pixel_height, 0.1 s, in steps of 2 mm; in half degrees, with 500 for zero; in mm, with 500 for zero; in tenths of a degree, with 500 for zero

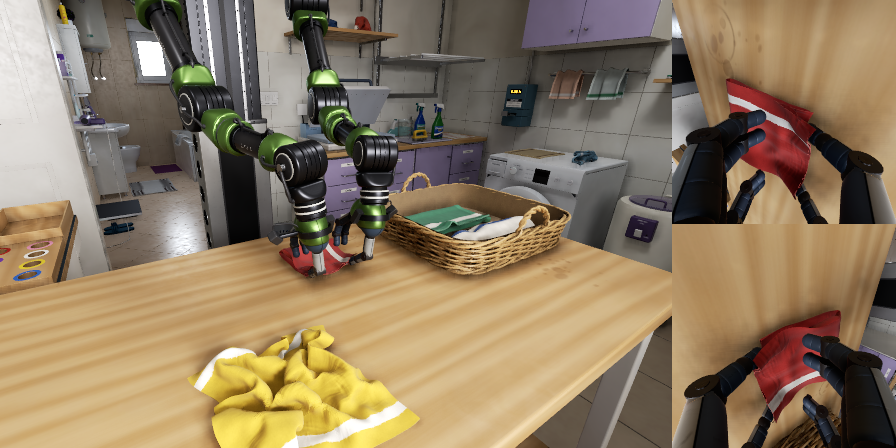R -63 350 678, -15 86 50, -46 -50 73, 41, tips 0 -30 145, 12 28 147, -12 28 147. L 28 349 734, -38 86 35, 46 50 -74, 40, tips 0 29 145, 12 -28 147, -12 -28 147. Base. Camera 1263, 0 36 93, 100 0 0

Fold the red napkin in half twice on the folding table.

R306259458499500499501i500500499m500500500 L347247459499500499501t500501500i500500500m500499500 B500500500
